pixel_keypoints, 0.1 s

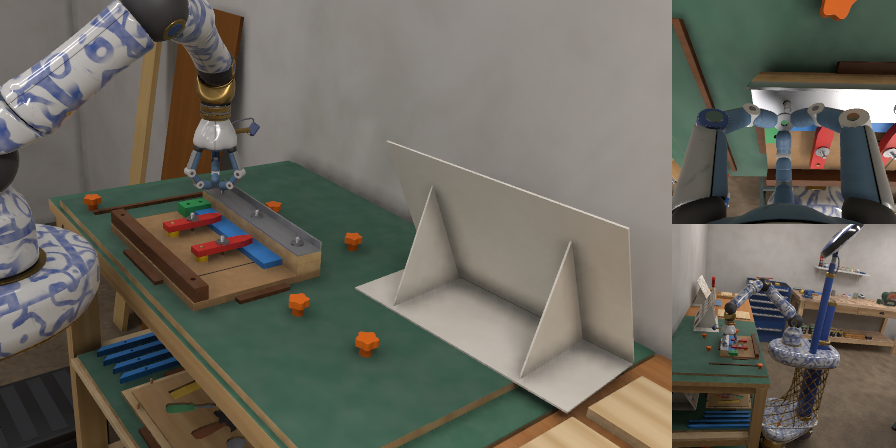R -250 -76 1425, -8 91 40, 14 41 -90, 18, tips 0 -17 132, 15 8 133, -15 8 132. Base. Camera 593, 8 -92 -39

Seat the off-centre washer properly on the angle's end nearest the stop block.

R384358502384438497384444507t500503499i493497496m508498496 B500500500
